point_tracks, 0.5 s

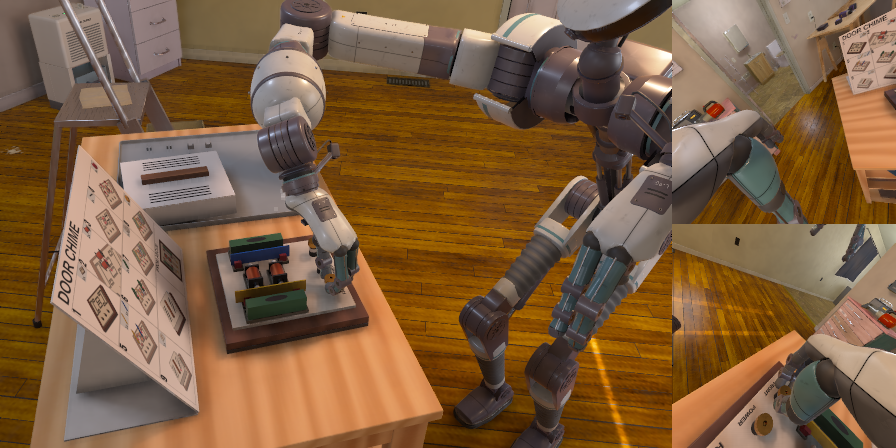R -9 96 1032, -5 81 58, 58 50 -64, 11, tips 23 42 153, 34 73 154, 8 75 154. L 305 88 664, -5 82 57, 72 -37 59, 119, tips 22 14 152, 30 -130 154, 6 -130 154. Base. Camera 732, 5 -82 -57
0: (333.0, 222.0, 0.962)
1: (325.0, 270.6, 1.042)
2: (334.8, 280.2, 1.022)
3: (0.023, 0.042, 0.153)
4: (0.034, 0.073, 0.154)
5: (0.008, 0.075, 0.154)
10: (630.2, 213.0, 0.595)
11: (619.4, 272.9, 0.705)
12: (566.6, 326.0, 0.623)
13: (0.022, 0.014, 0.152)
14: (0.030, -0.130, 0.154)
15: (0.006, -0.130, 0.154)
base: (0.000, 0.000, 0.000)

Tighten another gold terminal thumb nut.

0: (333.3, 223.4, 0.962)
1: (329.3, 273.4, 1.039)
2: (330.4, 280.7, 1.023)
3: (0.026, 0.078, 0.137)
4: (0.031, 0.058, 0.148)
5: (0.008, 0.059, 0.146)
10: (629.8, 213.7, 0.595)
11: (619.1, 273.6, 0.705)
12: (566.1, 326.8, 0.622)
